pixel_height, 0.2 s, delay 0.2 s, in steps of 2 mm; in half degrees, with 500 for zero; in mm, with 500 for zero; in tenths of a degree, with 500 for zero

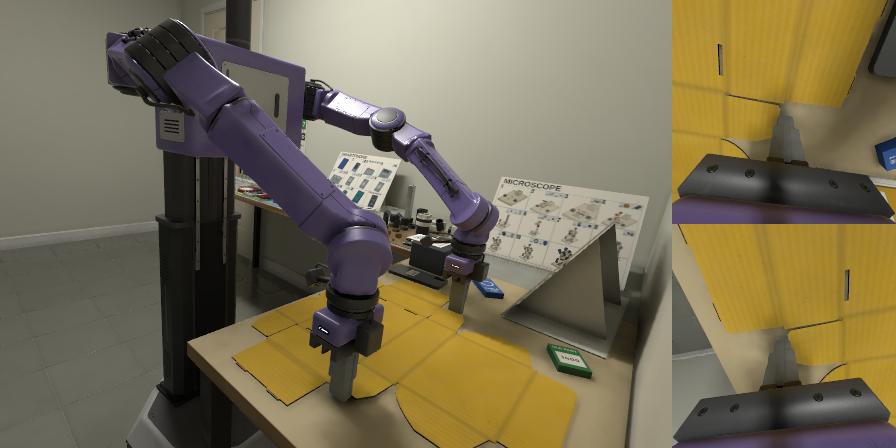R 39 341 416, -1 100 -1, 68 1 73, 0. L 298 340 696, 1 100 1, 68 -1 74, 0. Base. Camera 1106, 2 25 97, 100 -9 0

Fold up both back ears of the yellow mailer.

R341343404501500499500 L440287404499500501500 B500500500
